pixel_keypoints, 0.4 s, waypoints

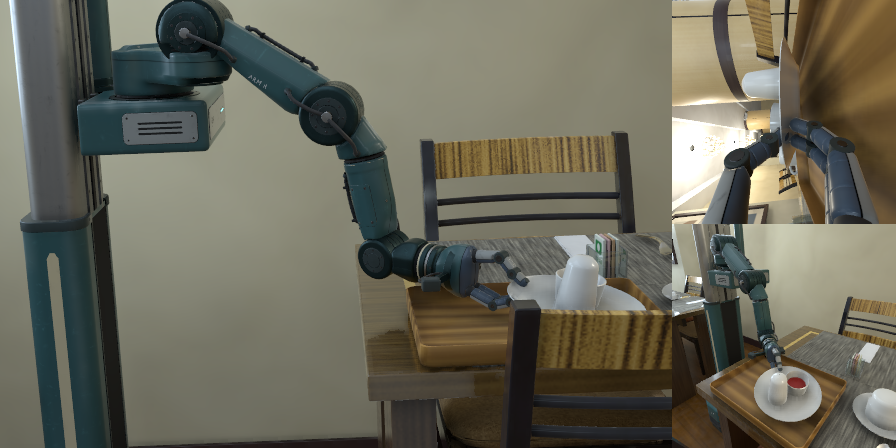R 260 83 1535, 81 17 -56, -2 97 26, 0, tips 0 -2 120, 10 12 122, -10 12 121. Camera 495, -4 -97 -22

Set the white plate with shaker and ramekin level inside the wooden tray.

R611564499683593502682612502t500524480i500482492m500485495
